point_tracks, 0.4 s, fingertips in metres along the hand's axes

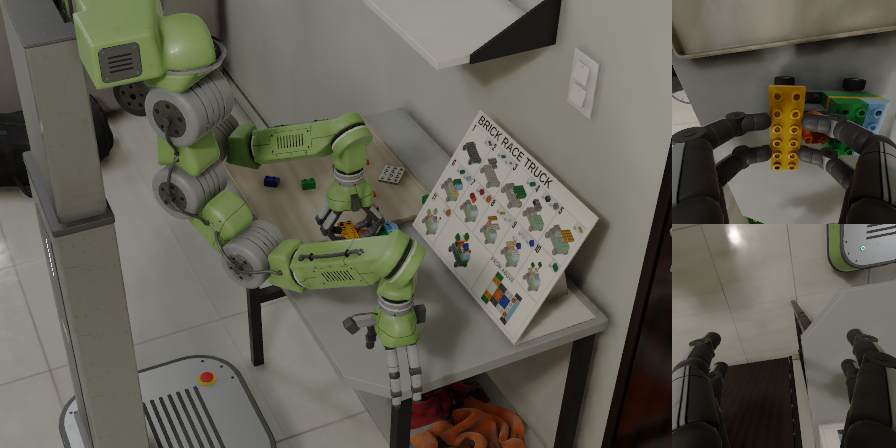R 100 255 1867, 0 79 61, -28 -59 76, 126, tips 18 -74 147, 18 74 147, -18 74 147, -18 -74 147. L 29 29 2202, 2 80 60, 96 -18 20, 26, tips 19 23 129, 18 -19 129, -18 -19 129, -18 22 130. Base. Camera 1439, 0 -79 -61
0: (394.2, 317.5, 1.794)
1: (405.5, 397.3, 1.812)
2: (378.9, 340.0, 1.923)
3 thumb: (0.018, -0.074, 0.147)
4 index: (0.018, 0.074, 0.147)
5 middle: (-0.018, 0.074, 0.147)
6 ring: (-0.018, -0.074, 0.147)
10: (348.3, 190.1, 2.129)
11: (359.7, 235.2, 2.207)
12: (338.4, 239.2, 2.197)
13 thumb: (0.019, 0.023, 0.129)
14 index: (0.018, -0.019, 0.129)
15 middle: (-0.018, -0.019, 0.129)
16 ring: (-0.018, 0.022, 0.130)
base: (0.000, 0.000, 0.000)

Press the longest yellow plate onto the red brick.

0: (394.6, 317.6, 1.794)
1: (405.8, 397.5, 1.812)
2: (379.2, 340.2, 1.923)
10: (348.0, 191.8, 2.131)
11: (355.2, 237.4, 2.207)
12: (340.9, 240.0, 2.201)
13 thumb: (0.019, 0.022, 0.129)
14 index: (0.018, -0.017, 0.129)
15 middle: (-0.018, -0.017, 0.129)
16 ring: (-0.018, 0.019, 0.129)
